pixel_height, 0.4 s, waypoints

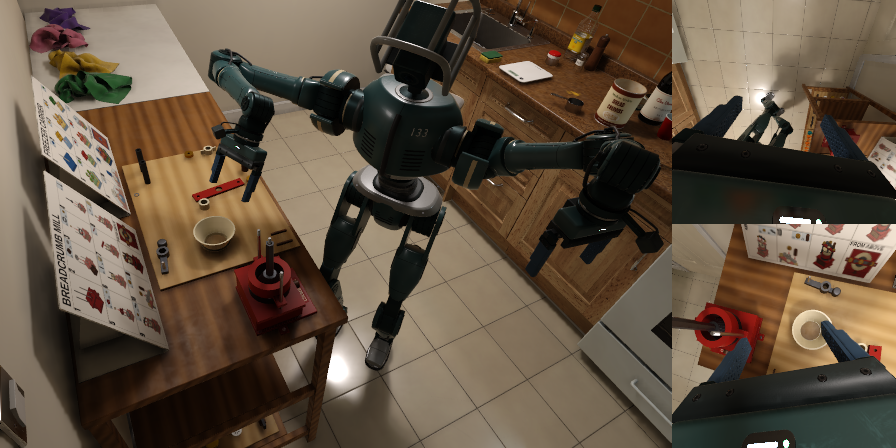R -188 742 844, -29 86 -42, -82 0 58, 99. L 454 556 503, 0 100 0, -95 0 -32, 110. Base. Camera 989, 7 71 71, 99 -10 0

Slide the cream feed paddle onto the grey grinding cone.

R206170204502463500500 L560261433500500500500
